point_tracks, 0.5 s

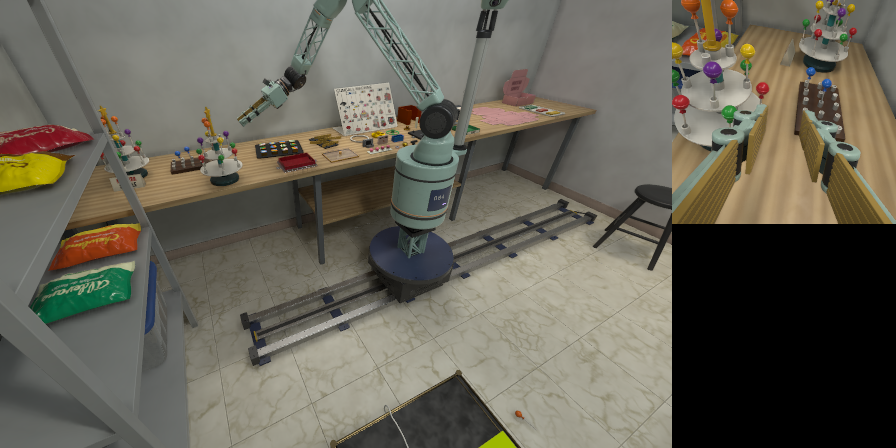R -465 -525 1467, -77 64 -3, -46 -52 72, 40. Base. Camera 1419, -2 -81 -59
0: (261.0, 103.7, 1.470)
1: (244.0, 120.3, 1.445)
2: (241.2, 117.2, 1.488)
base: (0.000, 0.000, 0.000)

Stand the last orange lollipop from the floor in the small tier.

0: (272.8, 96.1, 1.381)
1: (257.7, 115.7, 1.355)
2: (252.9, 112.8, 1.396)
